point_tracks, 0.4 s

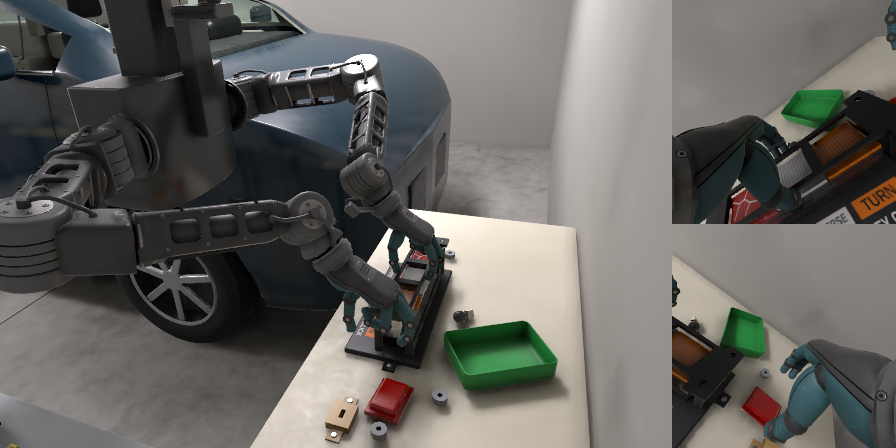R 66 172 796, 7 90 44, 93 11 -36, 72, tips 15 3 124, 24 90 125, 6 90 125, -10 40 66. L 161 95 1014, 8 89 45, -92 -10 37, 53, tips 15 -12 124, 24 -80 125, 7 -80 125, -10 -43 56. Base. Camera 1517, -6 -89 -45
0: (373.5, 265.5, 0.743)
1: (349.5, 323.9, 0.812)
2: (403.6, 334.3, 0.779)
3: (0.015, 0.003, 0.124)
4: (0.024, 0.090, 0.125)
5: (0.006, 0.090, 0.125)
6: (-0.010, 0.040, 0.066)
10: (412.4, 217.2, 0.960)
11: (395.6, 266.7, 1.027)
12: (430.4, 271.6, 1.001)
13: (0.015, -0.012, 0.124)
14: (0.024, -0.080, 0.125)
15: (0.007, -0.080, 0.125)
16: (-0.010, -0.043, 0.056)
base: (0.000, 0.000, 0.000)

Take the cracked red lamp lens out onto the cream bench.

0: (380.2, 254.3, 0.774)
1: (356.5, 311.5, 0.843)
2: (409.0, 320.8, 0.811)
4: (0.025, 0.091, 0.125)
5: (0.005, 0.091, 0.125)
10: (422.4, 197.5, 0.956)
11: (407.7, 247.6, 1.025)
12: (435.5, 251.6, 1.004)
13: (0.016, -0.028, 0.122)
14: (0.023, -0.071, 0.124)
15: (0.007, -0.071, 0.123)
